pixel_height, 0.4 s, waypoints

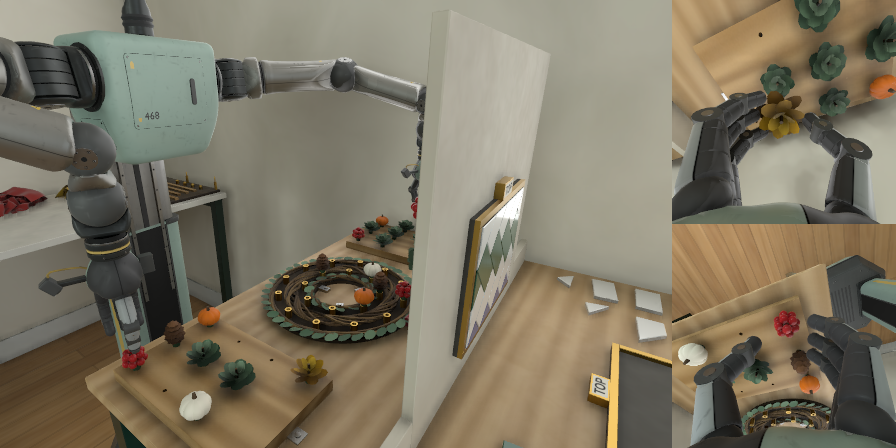R -354 391 535, 0 100 0, -63 0 78, 54, tips 0 -36 145, 23 35 147, 0 36 147, -23 35 147. L 270 347 1105, 1 100 0, -48 0 88, 49, tips 0 31 144, 23 -28 146, 0 -36 147, -23 -26 145. Base. Camera 470, 0 34 94, 100 0 0

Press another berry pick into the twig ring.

R128331079500500500501t500500500i500500500m500500500r500499500 L398219124500500501485t500471490i500516496m500525494r500512497 B500500500
